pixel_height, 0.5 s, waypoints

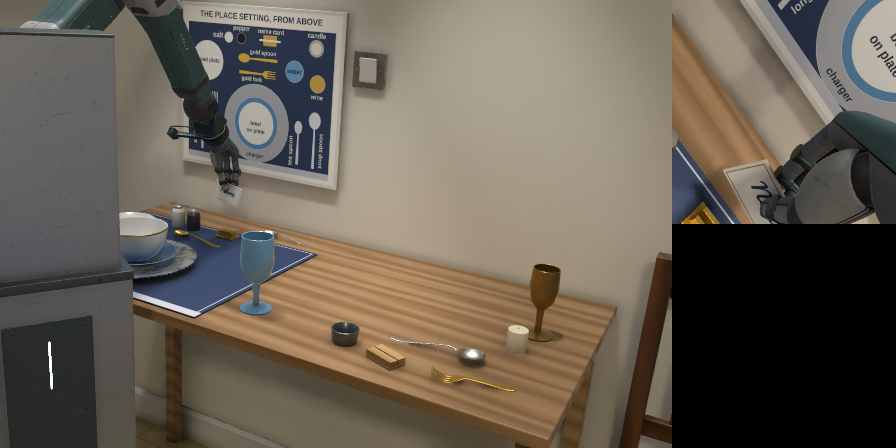R -239 447 1732, 12 99 -5, 34 0 94, 0, tips 16 40 124, 21 53 125, 5 50 125. Base. Camera 583, 2 29 96, 100 -6 0

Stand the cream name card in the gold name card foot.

R225206085499494495500t501512495i500494498m500494497 B500500500
